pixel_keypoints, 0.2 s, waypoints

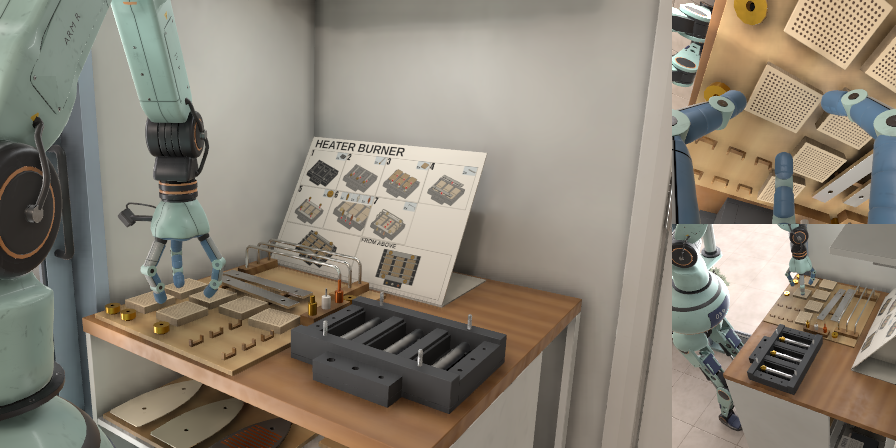R -251 105 1018, -1 97 23, 61 -18 77, 70, tips 0 -43 147, 37 21 146, -37 21 146. Base. Camera 405, 2 -97 -24

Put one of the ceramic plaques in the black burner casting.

R343490501323607499368585503t500499501i500500500m500500500 B500500500
